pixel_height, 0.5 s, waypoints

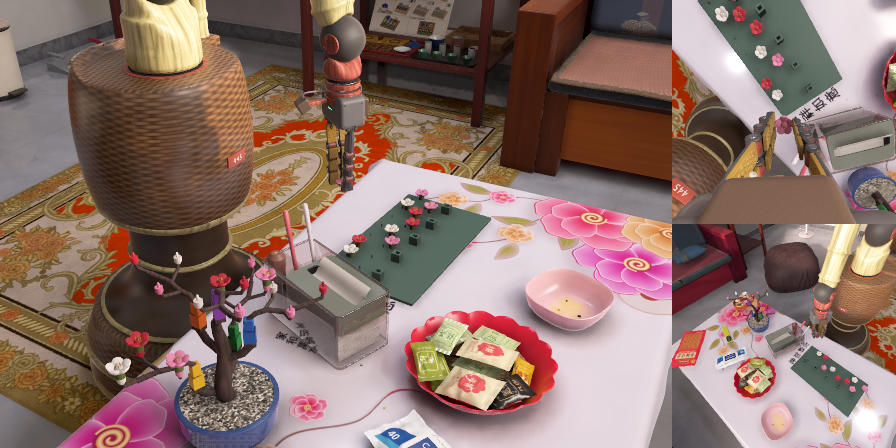R 8 640 1251, 0 100 1, 41 1 -91, 27. Base. Camera 855, -1 51 86, 100 1 0

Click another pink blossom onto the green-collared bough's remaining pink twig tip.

R291189276499500501497 B500500500
